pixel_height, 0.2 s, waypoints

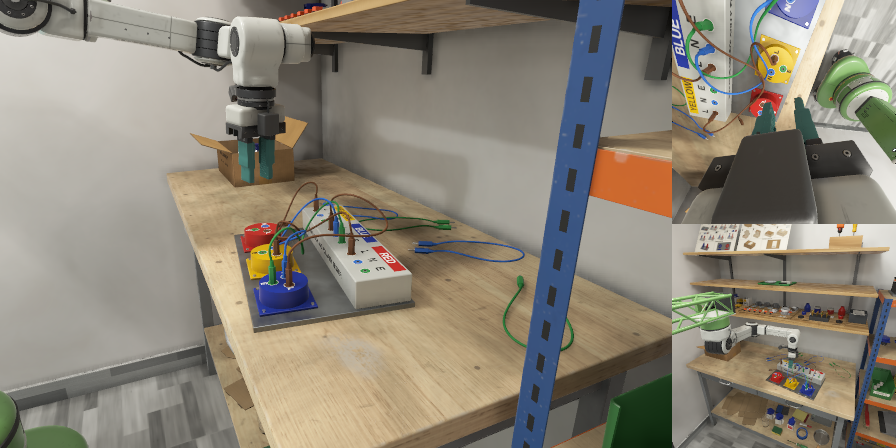R -147 186 812, -6 100 6, -71 0 -70, 30. Base. Camera 387, 0 33 94, 100 1 0

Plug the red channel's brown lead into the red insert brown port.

R253169194516531512500 B500500500
